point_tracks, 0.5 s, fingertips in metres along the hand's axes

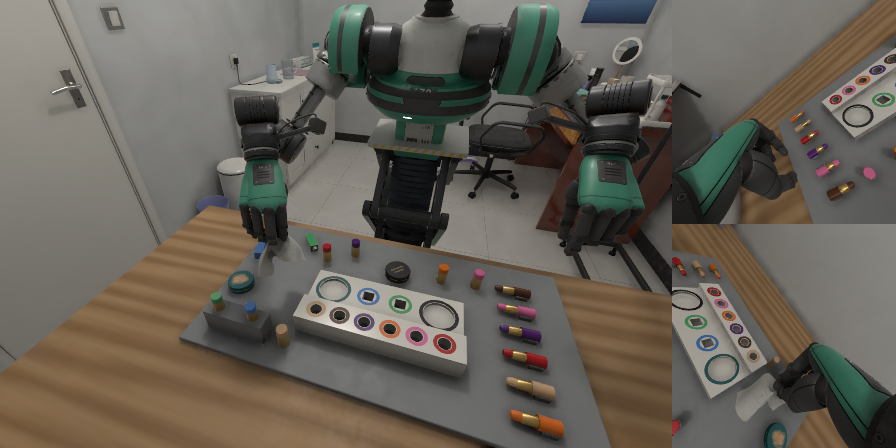R -103 22 559, 1 81 59, 16 58 -80, 0, tips 11 42 123, 21 46 124, 4 51 125, -12 47 122, -28 49 110. L 379 27 499, 1 81 59, 31 -56 76, 15, tips 15 -26 124, 15 -68 126, 6 -44 75, -10 -40 66, -22 -39 60. Base. Camera 1292, 0 -81 -59
0: (270.3, 176.1, 0.488)
1: (279.1, 231.4, 0.567)
2: (279.2, 238.1, 0.551)
3 thumb: (0.011, 0.042, 0.123)
4 index: (0.021, 0.046, 0.124)
5 middle: (0.004, 0.051, 0.125)
6 ring: (-0.012, 0.047, 0.122)
7 little: (-0.028, 0.049, 0.110)
10: (604.4, 173.1, 0.428)
11: (563.7, 232.9, 0.512)
12: (569.4, 245.8, 0.486)
13 thumb: (0.015, -0.026, 0.124)
14 index: (0.015, -0.068, 0.126)
15 middle: (0.006, -0.044, 0.075)
16 ring: (-0.010, -0.040, 0.066)
17 little: (-0.022, -0.039, 0.060)
base: (0.000, 0.000, 0.000)

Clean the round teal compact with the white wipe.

0: (224.5, 185.1, 0.481)
1: (239.8, 239.9, 0.560)
2: (237.4, 247.0, 0.544)
3 thumb: (0.021, 0.078, 0.102)
4 index: (0.018, 0.025, 0.113)
5 middle: (0.005, 0.038, 0.119)
6 ring: (-0.012, 0.048, 0.122)
7 little: (-0.027, 0.050, 0.110)
10: (604.5, 173.1, 0.428)
11: (563.7, 233.0, 0.512)
12: (569.4, 245.8, 0.486)
14 index: (0.016, -0.067, 0.125)
16 ring: (-0.010, -0.041, 0.066)
17 little: (-0.021, -0.040, 0.059)
